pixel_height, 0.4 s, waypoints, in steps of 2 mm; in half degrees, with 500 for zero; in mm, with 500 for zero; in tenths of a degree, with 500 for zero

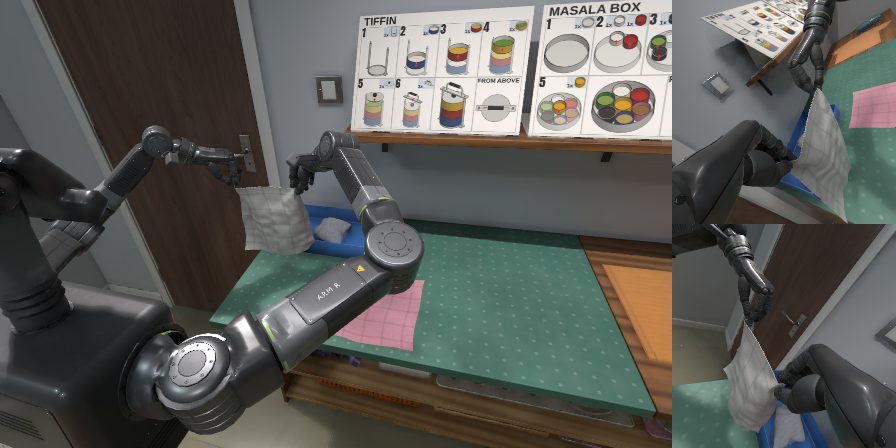R -134 441 846, -28 95 16, -52 -29 80, 0, tips 16 42 124, 23 53 126, 4 44 124, -12 47 122, -28 49 109. L -318 441 900, 27 96 11, -88 29 -38, 0, tips 17 -47 123, 26 -50 126, 4 -45 124, -12 -47 122, -27 -49 109. Base. Camera 1509, -4 55 83, 100 7 0

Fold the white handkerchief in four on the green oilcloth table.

R297189533t502522490i497483493m500497499r500500500l500500500 L234183534500502500500t501482491i493515493m501504498r500500500l500500500 B500500500
